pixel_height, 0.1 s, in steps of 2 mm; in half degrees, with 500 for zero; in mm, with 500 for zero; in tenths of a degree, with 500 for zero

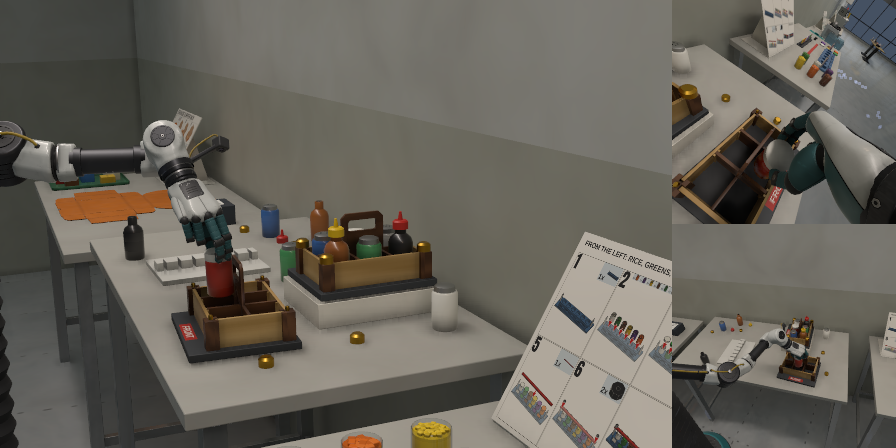R -226 417 1607, 17 98 9, 47 0 -88, 41, tips 15 18 124, 24 75 126, 7 74 125, -9 41 58, -20 37 57. Base. Camera 1431, -1 23 97, 100 2 0

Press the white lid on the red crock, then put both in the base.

R215256501498500501485t502520496i499490498m500492498r500500500l501500500 B500500500
